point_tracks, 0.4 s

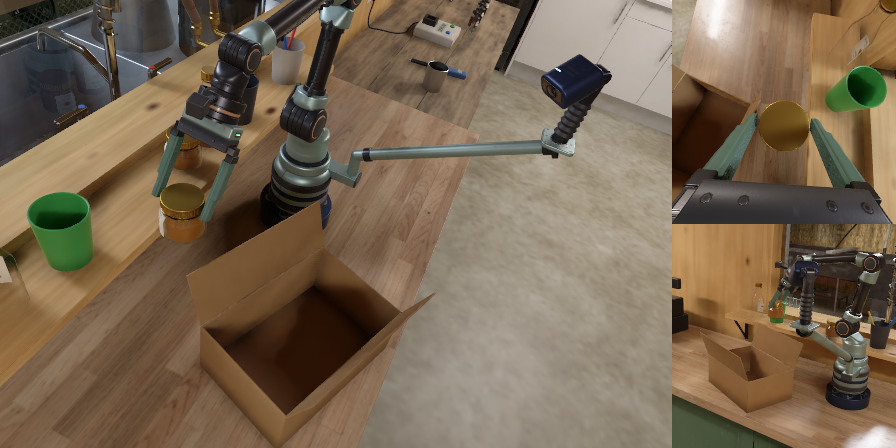R -232 -35 752, -42 88 23, -89 -45 11, 73. Camera 1762, 20 -70 -69
0: (210.4, 126.8, 0.725)
1: (208.4, 213.7, 0.747)
2: (155.9, 186.5, 0.757)

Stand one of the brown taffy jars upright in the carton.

0: (254.3, 162.7, 0.696)
1: (262.0, 250.7, 0.723)
2: (202.9, 233.2, 0.718)
